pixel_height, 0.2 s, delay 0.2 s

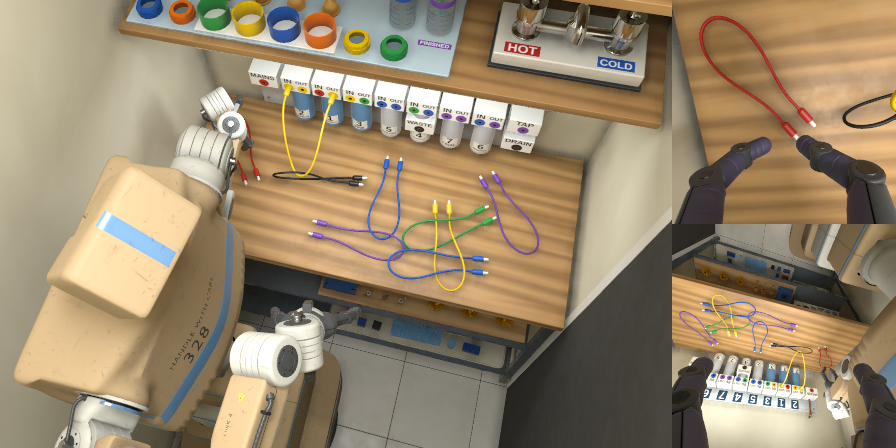R -101 1085 344, 1 87 49, -100 0 2, 126, tips 0 -74 146, 0 74 147. L -364 1472 957, 0 99 13, 94 5 -35, 22, tips 0 20 146, 0 -19 147. Base. Camera 1622, -5 90 43, 100 6 0

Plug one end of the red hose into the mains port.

R314311536t500500500 L237160095477433494499t500499500i500500500 B500500500
